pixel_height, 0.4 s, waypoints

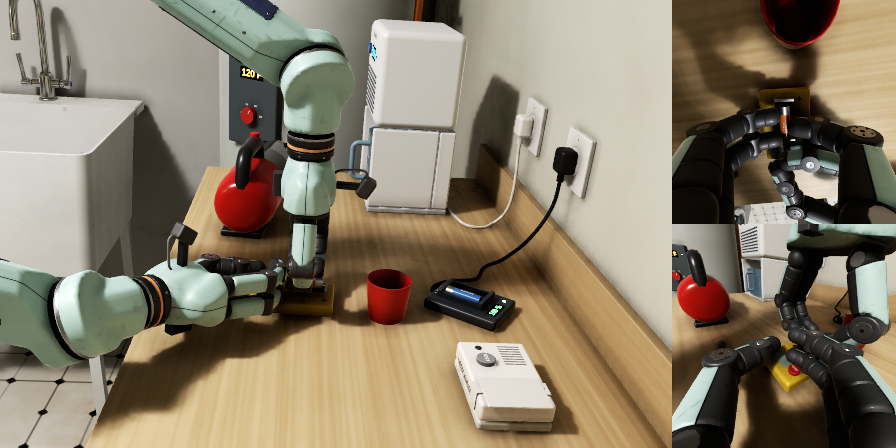R -75 417 813, 61 17 78, 79 0 -62, 7, tips 0 -16 177, 15 14 178, -15 14 178. L -16 425 815, 0 100 0, -3 0 -100, 6, tips 0 15 160, 15 -13 160, -15 -13 160. Camera 460, 2 38 92, 100 -6 0

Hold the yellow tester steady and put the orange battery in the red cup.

R260285023498500503508t500500500i500500500m500515506 L305274043500500500494t500478482i500517490m500517490
